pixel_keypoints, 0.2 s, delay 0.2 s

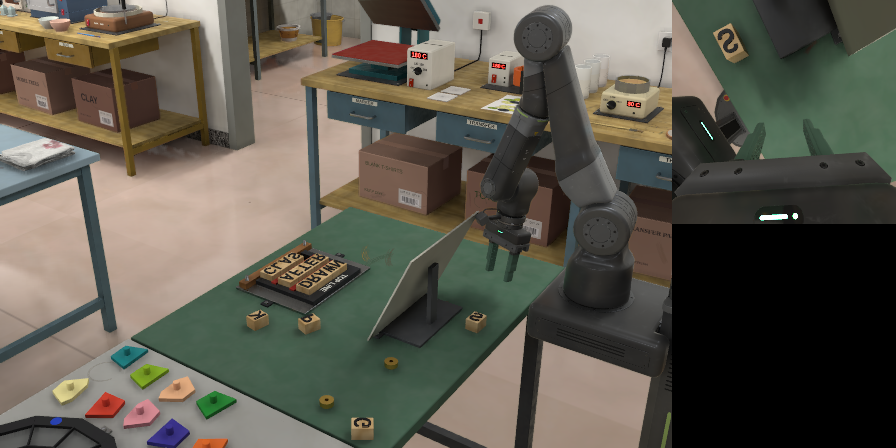R 398 115 1933, -12 93 35, -53 -36 77, 54. Base. Camera 1024, -2 -90 -43

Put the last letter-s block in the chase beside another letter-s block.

R672515474669594475657572481 B500500500
